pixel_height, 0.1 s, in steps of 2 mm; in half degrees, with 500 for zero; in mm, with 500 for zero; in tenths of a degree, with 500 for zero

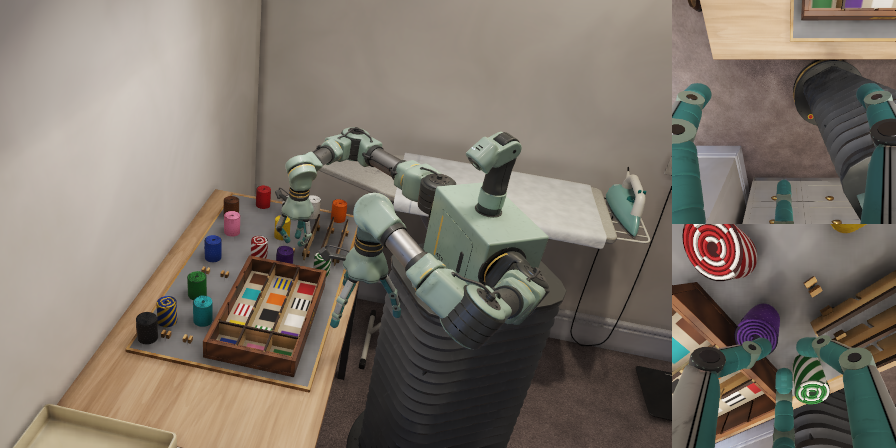R -14 1099 1598, 0 100 -1, 97 1 25, 30, tips 0 -23 146, 20 11 147, -20 12 146. L 142 888 1058, 0 100 0, -33 0 95, 142, tips 0 82 147, 71 -41 147, -71 -41 147. Base. Camera 2014, 6 54 84, 99 -10 0

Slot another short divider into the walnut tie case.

R304226459500524499499t500500500i500500500m500500500 L359303563500500500500 B500500500
